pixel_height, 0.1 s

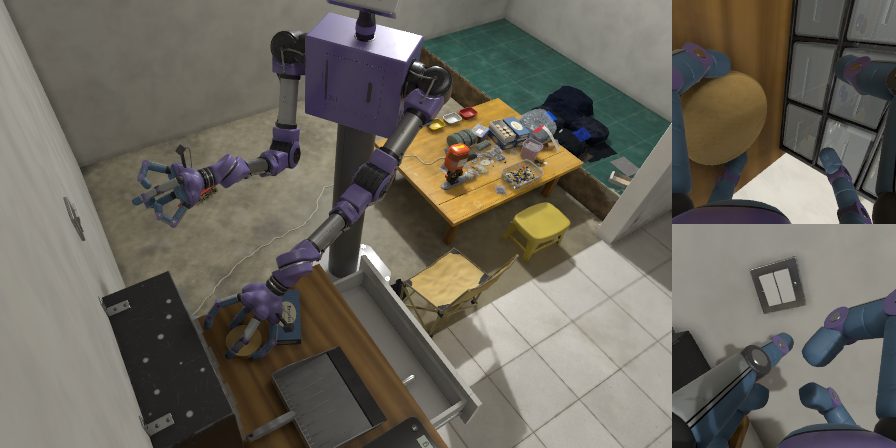R -484 993 925, -79 -10 -60, -37 86 34, 14, tips 0 0 179, 34 0 132, 0 34 132, -34 0 132. L -218 1233 647, -61 62 -50, 11 -56 -82, 136, tips 0 76 179, 80 1 179, -1 -80 179, -75 0 179. Camera 1443, 4 75 66, 100 -5 0

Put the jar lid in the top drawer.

R138200449500500500501t500499500m500499500r500500500 L232338210500500500485t500501500i495496500m504505500r498500500
